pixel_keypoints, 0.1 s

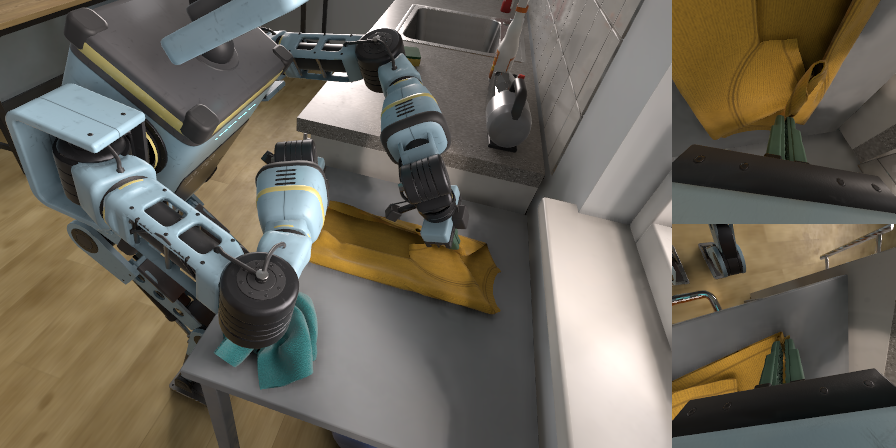R -52 -54 954, 9 30 95, 31 -92 26, 6. L 239 37 846, 43 53 73, 31 -84 43, 2. Base. Camera 1437, 8 -74 -67

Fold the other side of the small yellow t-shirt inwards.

R467436498474475498478455500 L599488495615530495614540498 B500500500
